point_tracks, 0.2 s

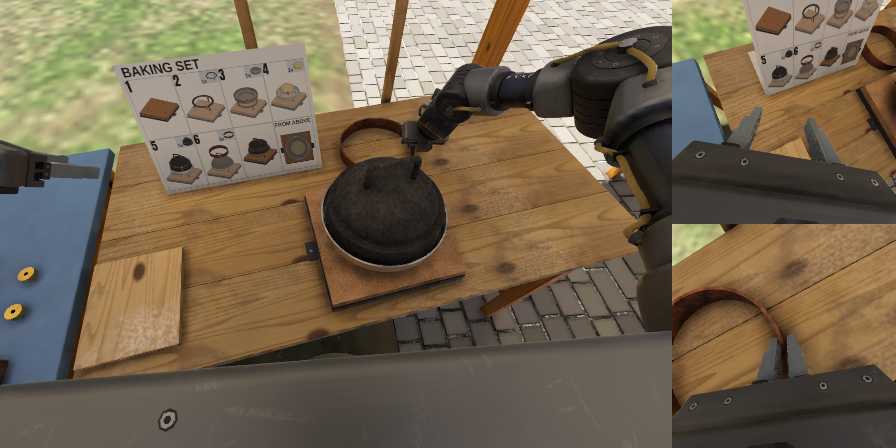R 226 -233 827, -1 0 100, 100 2 1, 11. L -445 -98 485, 23 -10 97, 93 30 -19, 60. Base. Camera 607, 0 -53 -85
0: (426.8, 129.0, 0.707)
1: (407.7, 142.5, 0.827)
2: (418.3, 142.7, 0.827)
10: (-30.7, 156.5, 0.368)
11: (91.4, 171.9, 0.477)
12: (55.3, 159.4, 0.492)
base: (0.000, 0.000, 0.000)

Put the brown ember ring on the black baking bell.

0: (426.8, 129.1, 0.707)
1: (409.5, 142.6, 0.827)
2: (416.4, 142.8, 0.827)
10: (-30.7, 156.5, 0.369)
11: (91.4, 171.9, 0.477)
12: (55.3, 159.5, 0.493)
